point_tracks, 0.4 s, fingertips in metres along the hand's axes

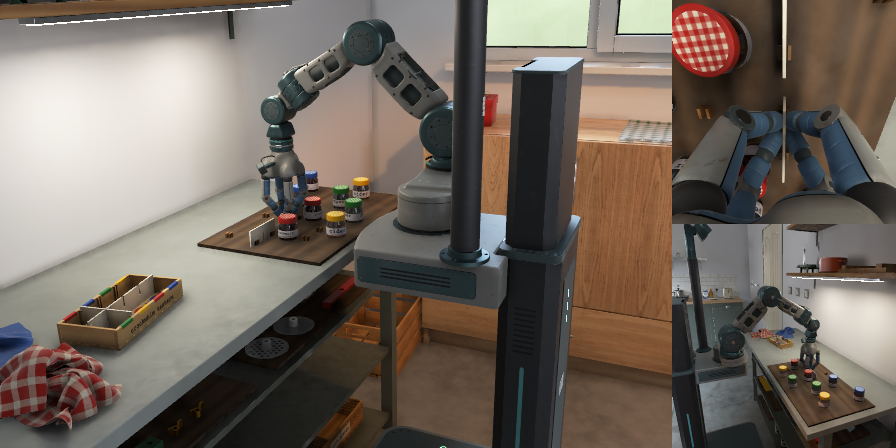R -129 -35 1806, 4 95 32, -31 -30 90, 8, tips 0 -13 158, 14 0 158, 0 14 158, -14 0 157. Base. Camera 592, -3 -95 -32
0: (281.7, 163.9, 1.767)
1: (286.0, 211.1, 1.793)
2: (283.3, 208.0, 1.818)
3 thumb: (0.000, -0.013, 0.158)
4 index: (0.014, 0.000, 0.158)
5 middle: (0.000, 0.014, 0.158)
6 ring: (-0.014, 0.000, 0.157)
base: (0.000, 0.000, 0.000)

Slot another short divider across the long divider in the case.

0: (281.4, 161.6, 1.764)
1: (285.3, 208.4, 1.794)
2: (283.4, 206.3, 1.812)
3 thumb: (0.000, 0.003, 0.149)
4 index: (-0.009, 0.000, 0.144)
5 middle: (0.000, -0.008, 0.145)
6 ring: (0.007, 0.000, 0.145)
